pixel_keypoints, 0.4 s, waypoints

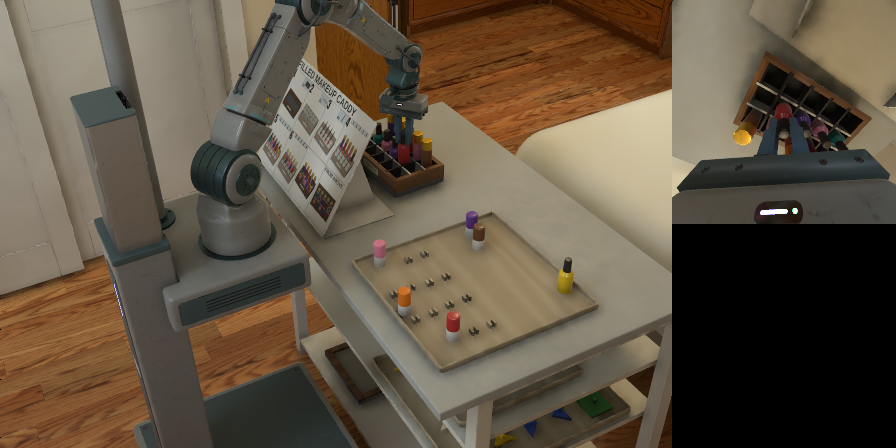R 169 -214 2059, 5 81 59, -89 -23 39, 15. Camera 1161, -5 -81 -59

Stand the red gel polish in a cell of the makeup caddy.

R566321507570385509563383506
